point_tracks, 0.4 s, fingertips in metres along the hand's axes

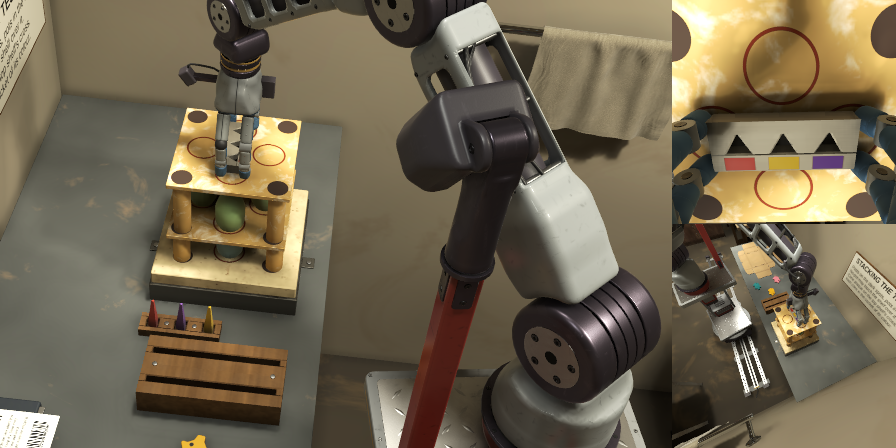R -155 -126 1577, -10 70 71, 6 -70 71, 100, tips 18 -58 147, 18 57 147, -18 57 147, -18 -58 147. Base. Camera 2054, 9 -70 -70
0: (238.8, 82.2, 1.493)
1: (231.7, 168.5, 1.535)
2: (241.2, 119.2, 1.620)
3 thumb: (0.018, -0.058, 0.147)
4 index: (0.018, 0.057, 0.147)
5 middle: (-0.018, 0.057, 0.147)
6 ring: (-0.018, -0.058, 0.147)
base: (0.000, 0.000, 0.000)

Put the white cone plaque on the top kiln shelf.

0: (238.8, 82.0, 1.492)
1: (231.0, 169.9, 1.532)
2: (241.9, 117.6, 1.622)
3 thumb: (0.018, -0.063, 0.147)
4 index: (0.018, 0.062, 0.147)
5 middle: (-0.018, 0.062, 0.147)
6 ring: (-0.018, -0.063, 0.147)
